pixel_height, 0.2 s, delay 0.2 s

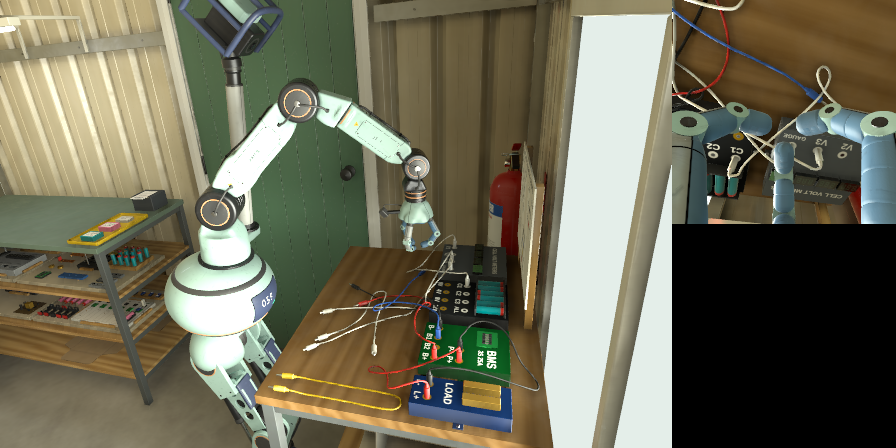R 179 590 1177, -1 100 1, 56 -1 83, 24, tips 0 -20 132, 17 10 133, -17 10 133. Base. Camera 711, -4 39 92, 100 9 0

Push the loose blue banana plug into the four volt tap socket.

R415247110499466500501t500500500i500500500m500500500 B500500500
